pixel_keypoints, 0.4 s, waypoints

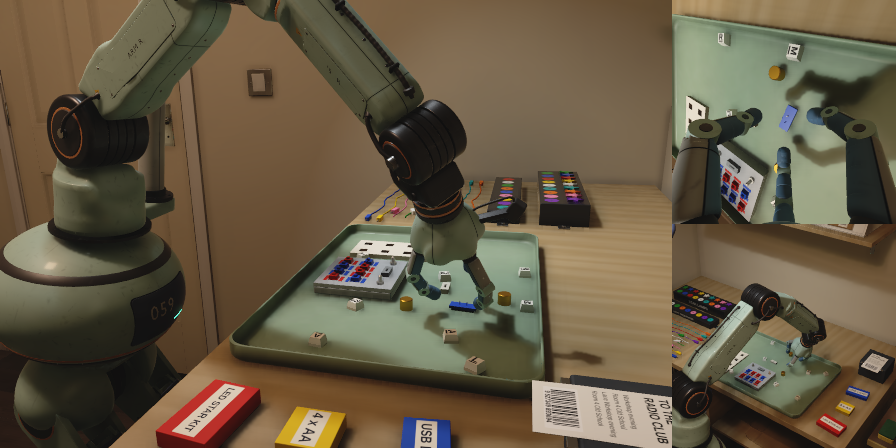R 175 85 799, 31 70 64, -45 70 -55, 58, tips 0 -37 147, 32 19 147, -32 18 147. Base. Camera 352, -4 -96 -27

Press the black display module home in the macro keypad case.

R617476531634566510612613490t500500500i500500500m500500500 B500500500
